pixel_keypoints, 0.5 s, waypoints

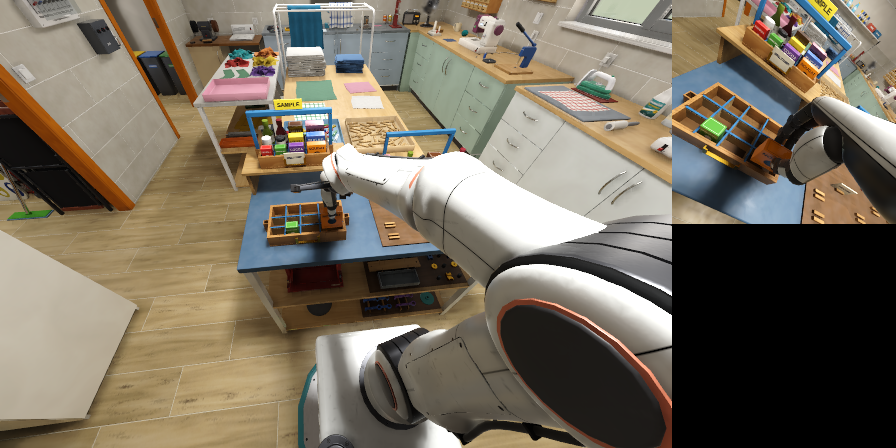R -16 -50 749, 0 64 77, -11 -77 63, 22, tips 22 43 177, 35 87 179, 9 87 178, -15 61 80, -31 59 72. Base. Camera 686, 0 -65 -76

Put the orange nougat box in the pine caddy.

R494440520495485524494477511t504522494i498488496m499491496r500500500l501500500 B500500500
